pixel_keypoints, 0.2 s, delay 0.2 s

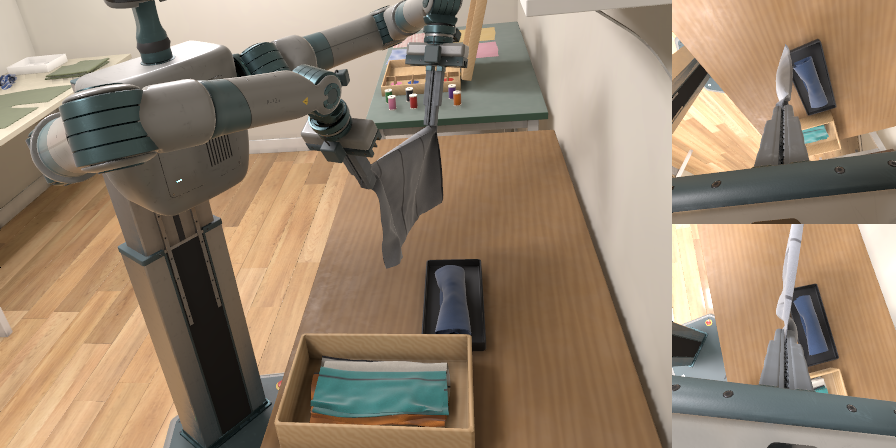R 59 -83 1199, 37 49 79, 85 16 -50, 2. L 212 -232 1411, -7 98 19, 91 14 -40, 2. Base. Camera 895, -13 -86 -50

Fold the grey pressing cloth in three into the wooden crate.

R508377499526432498533435500 L598262500597345502590344500 B500500500
